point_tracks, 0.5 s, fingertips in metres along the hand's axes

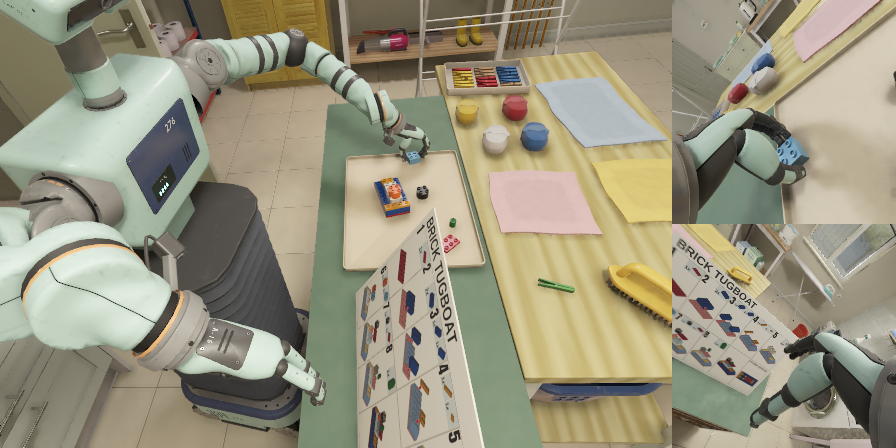R -67 160 402, 11 66 74, 97 9 -22, 81, tips 13 -10 103, 18 89 104, 3 90 105. L 223 -197 1125, 11 66 74, -96 27 -10, 40, tips 12 -13 104, 20 -66 105, 5 -65 105. Base. Camera 748, -11 -67 -74
0: (235.8, 323.2, 0.313)
1: (225.7, 369.8, 0.413)
2: (317.0, 387.5, 0.390)
3 thumb: (0.013, -0.010, 0.103)
4 index: (0.018, 0.089, 0.104)
5 middle: (0.003, 0.090, 0.105)
10: (413.9, 119.0, 1.037)
11: (402.7, 157.5, 1.122)
12: (422.1, 152.1, 1.128)
13 thumb: (0.012, -0.013, 0.104)
14 index: (0.020, -0.066, 0.105)
15 middle: (0.005, -0.065, 0.105)
base: (0.000, 0.000, 0.000)

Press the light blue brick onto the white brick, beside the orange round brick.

0: (236.0, 323.3, 0.313)
1: (225.7, 369.8, 0.413)
2: (317.0, 387.5, 0.391)
10: (413.8, 118.9, 1.037)
11: (406.9, 156.3, 1.123)
12: (417.9, 153.2, 1.127)
13 thumb: (0.013, -0.020, 0.104)
14 index: (0.020, -0.056, 0.105)
15 middle: (0.005, -0.055, 0.105)
